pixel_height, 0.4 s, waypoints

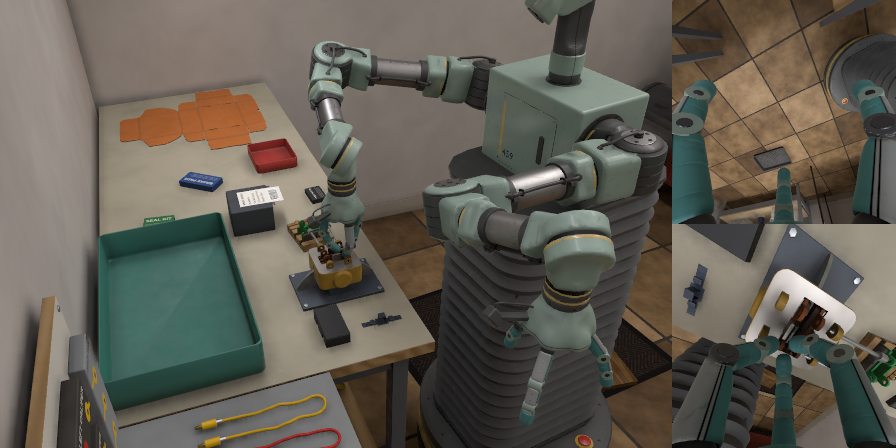R -12 798 1101, 0 100 0, -31 0 95, 13, tips 0 -14 146, 13 8 146, -13 7 147. L 281 686 614, 0 100 0, -43 0 90, 142, tips 0 82 147, 71 -41 147, -71 -41 147. Base. Camera 903, -2 55 83, 100 4 0

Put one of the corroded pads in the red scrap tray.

R343249099500500500501t500500500i500500501m500500500 L546376217 B500500500
